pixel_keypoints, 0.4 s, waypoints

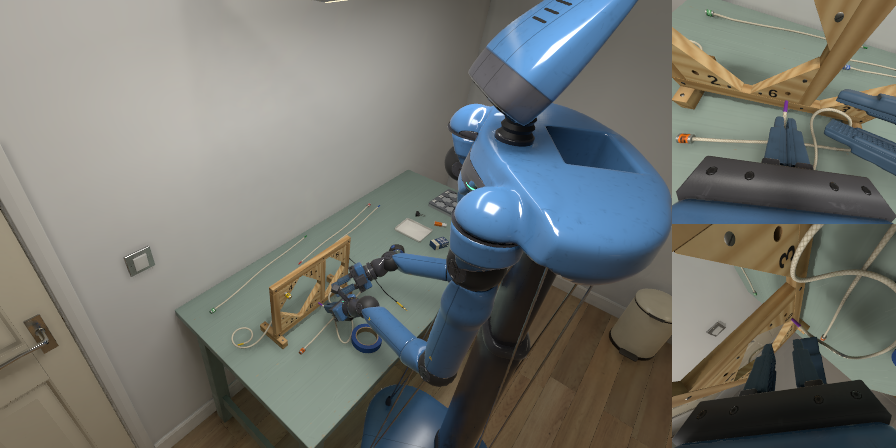R 4 241 1470, -88 47 2, 46 87 18, 27. L -24 305 1456, -56 17 81, 67 -47 57, 4. Base. Camera 1215, 4 -80 -60

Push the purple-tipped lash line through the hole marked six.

R529573500497588500503604500 L509619506491617503488621508 B500500500
